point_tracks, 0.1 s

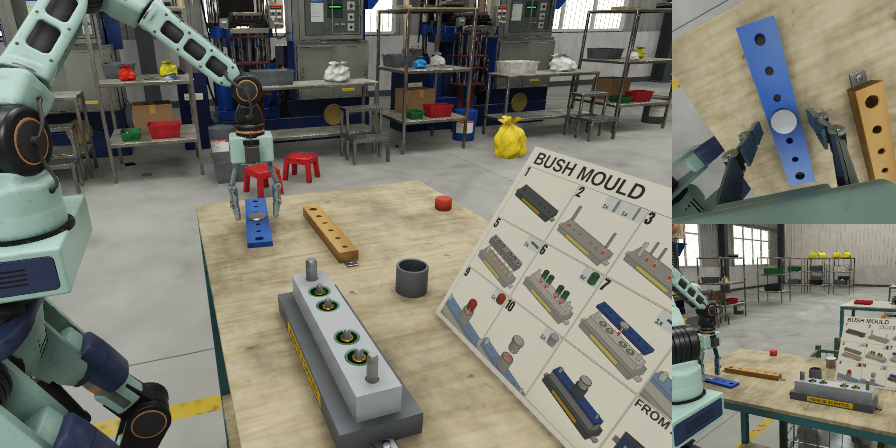R -190 -34 1138, 1 92 39, 98 -8 17, 78. Base. Camera 431, -1 -93 -38
0: (251.7, 159.8, 1.092)
1: (234.8, 210.3, 1.130)
2: (276.2, 207.1, 1.146)
base: (0.000, 0.000, 0.000)

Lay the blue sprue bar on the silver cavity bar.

0: (251.6, 163.3, 1.093)
1: (234.9, 213.6, 1.132)
2: (276.1, 210.3, 1.148)
